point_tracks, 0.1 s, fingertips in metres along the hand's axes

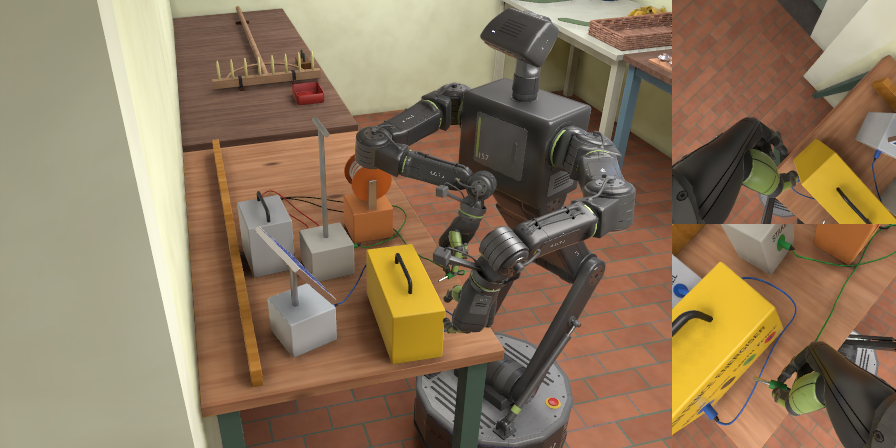R 287 115 1635, -4 97 -26, -41 22 89, 1, tips 17 35 124, 16 58 126, 7 45 63, -10 43 56, -22 42 51. L 219 169 1293, -21 11 97, 10 -99 14, 16, tips 16 -25 125, 15 -68 125, 6 -44 75, -10 -40 66, -21 -39 60. Base. Camera 1891, -3 -85 -53
0: (450.7, 222.8, 1.666)
1: (453.2, 269.0, 1.626)
2: (448.4, 270.3, 1.645)
3 thumb: (0.017, 0.035, 0.124)
4 index: (0.016, 0.058, 0.126)
5 middle: (0.007, 0.045, 0.063)
6 ring: (-0.010, 0.043, 0.056)
7 little: (-0.022, 0.042, 0.051)
10: (472.3, 310.1, 1.177)
11: (447.8, 300.1, 1.296)
12: (446.5, 318.6, 1.291)
13 thumb: (0.016, -0.025, 0.125)
14 index: (0.015, -0.068, 0.125)
15 middle: (0.006, -0.044, 0.075)
16 ring: (-0.010, -0.040, 0.066)
17 little: (-0.021, -0.039, 0.060)
base: (0.000, 0.000, 0.000)

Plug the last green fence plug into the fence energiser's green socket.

0: (455.9, 227.4, 1.666)
1: (453.3, 273.5, 1.628)
2: (449.4, 274.5, 1.646)
3 thumb: (0.018, 0.044, 0.121)
4 index: (0.018, 0.048, 0.122)
7 little: (-0.021, 0.042, 0.051)
10: (450.3, 301.3, 1.206)
11: (433.9, 294.9, 1.327)
12: (432.1, 312.7, 1.321)
13 thumb: (0.016, -0.024, 0.124)
15 middle: (0.006, -0.043, 0.074)
16 ring: (-0.010, -0.040, 0.067)
17 little: (-0.021, -0.039, 0.059)
